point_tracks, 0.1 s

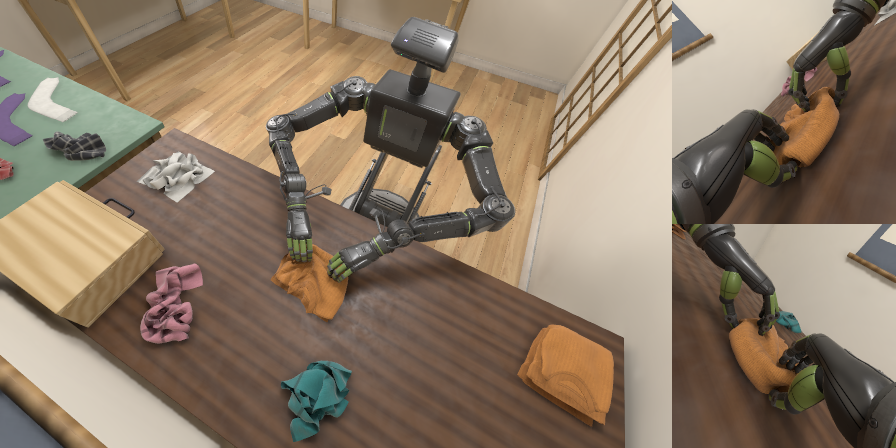R -95 91 961, 3 86 50, 18 49 -85, 43, tips 15 18 124, 21 76 126, 4 75 125, -13 76 121, -27 78 109. L 9 141 933, -45 64 63, 80 -2 59, 35, tips 15 -25 124, 21 -74 126, 4 -75 125, -12 -69 121, -28 -71 109. Base. Camera 886, 5 -56 -83
0: (302.6, 219.0, 0.901)
1: (304.7, 246.0, 0.988)
2: (306.5, 257.2, 0.935)
3: (0.015, 0.018, 0.124)
4: (0.021, 0.076, 0.126)
5: (0.004, 0.075, 0.125)
6: (-0.013, 0.076, 0.121)
7: (-0.027, 0.078, 0.109)
10: (356.9, 245.6, 0.858)
11: (344.7, 267.3, 0.949)
12: (330.8, 269.2, 0.917)
13: (0.015, -0.025, 0.124)
14: (0.021, -0.074, 0.126)
15: (0.004, -0.075, 0.125)
16: (-0.012, -0.069, 0.121)
17: (-0.028, -0.071, 0.109)
base: (0.000, 0.000, 0.000)

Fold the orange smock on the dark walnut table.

0: (302.3, 217.6, 0.897)
1: (304.6, 244.4, 0.986)
2: (306.2, 255.8, 0.933)
4: (0.021, 0.076, 0.125)
5: (0.004, 0.076, 0.125)
10: (357.3, 244.7, 0.853)
11: (345.6, 266.3, 0.946)
12: (331.4, 268.4, 0.914)
14: (0.021, -0.074, 0.125)
17: (-0.028, -0.072, 0.109)
